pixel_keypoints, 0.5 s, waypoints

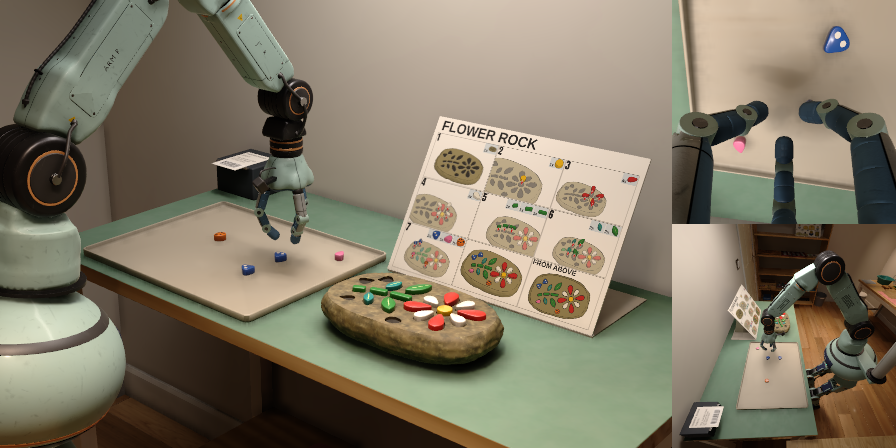R -87 15 1908, 1 94 34, -52 -29 81, 32, tips 0 -24 147, 20 12 146, -21 12 147. Base. Camera 753, 0 -94 -35

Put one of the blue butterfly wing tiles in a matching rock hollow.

R441430520450528519436513521t500500500i500500500m500500500 B500500500
